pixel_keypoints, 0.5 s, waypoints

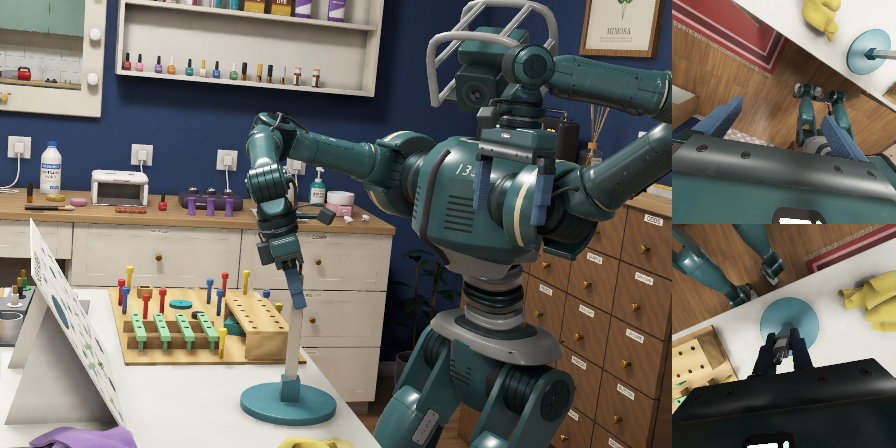R -65 130 1554, 24 95 21, 14 18 -97, 19. L 253 -22 1324, -10 98 17, -55 -20 81, 110. Base. Camera 603, 10 -98 -17

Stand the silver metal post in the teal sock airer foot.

R444523501461618495462622507 L681355500 B500500500
